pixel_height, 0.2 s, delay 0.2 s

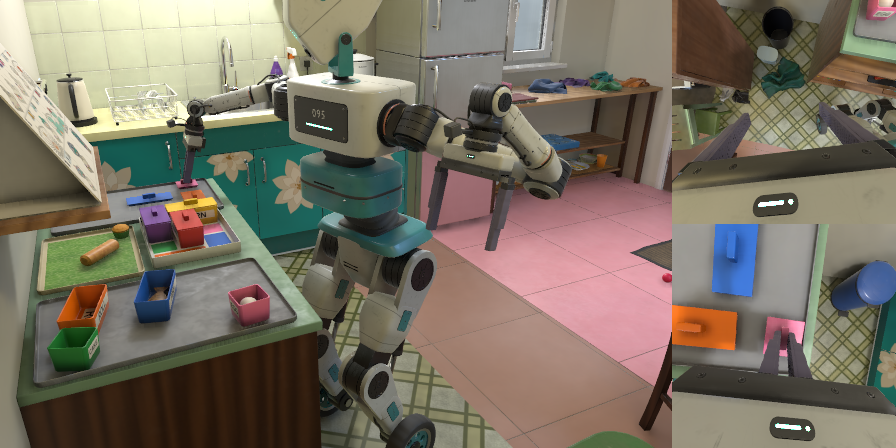R -557 643 1982, -24 97 -9, -36 0 93, 13. L 234 454 1020, -19 97 -18, -68 0 73, 128. Base. Camera 675, -1 39 92, 100 2 0

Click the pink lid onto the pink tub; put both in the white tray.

R185173051500500500487 L459233221 B500500500
